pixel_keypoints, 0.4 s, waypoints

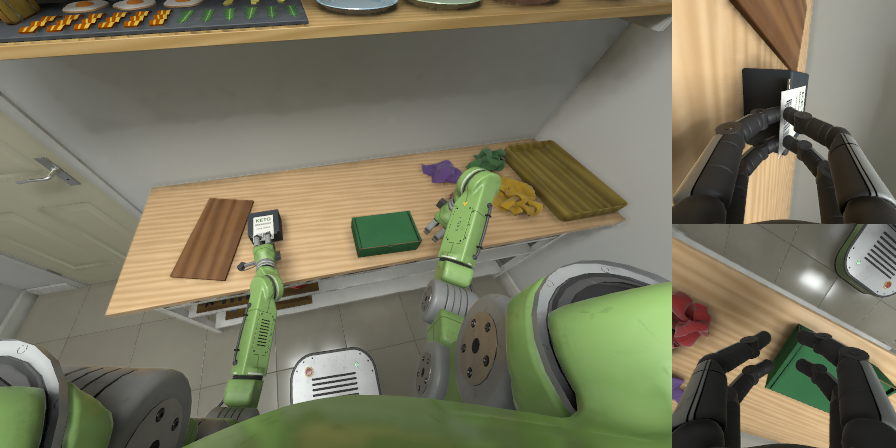R 352 23 782, -1 47 88, -78 55 -31, 27, tips 18 -21 147, 18 21 147, -18 21 147, -18 -21 147. L -265 54 837, -28 -52 81, -11 -82 -56, 0, tips 18 5 146, 18 -7 146, -18 -7 146, -18 6 146. Base. Camera 1660, 0 -56 -83

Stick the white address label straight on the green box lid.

R614482497t500500499i500500500m500500500r500500500 L426546477426512480427519480t500491495i500513494m500511495r500487494 B500500500
